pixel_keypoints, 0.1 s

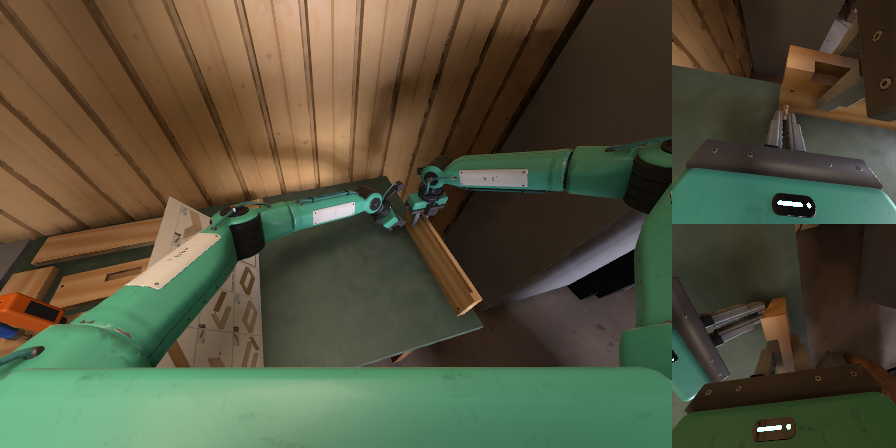R 278 -9 773, 1 63 77, 97 -20 16, 22. L 233 -9 824, 68 32 66, 25 75 -62, 6. Base. Head 0 50. Camera 1460, 0 -64 -77

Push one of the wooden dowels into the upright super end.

R591456499577495501582494497 L545477500565501495560489504 B500500500
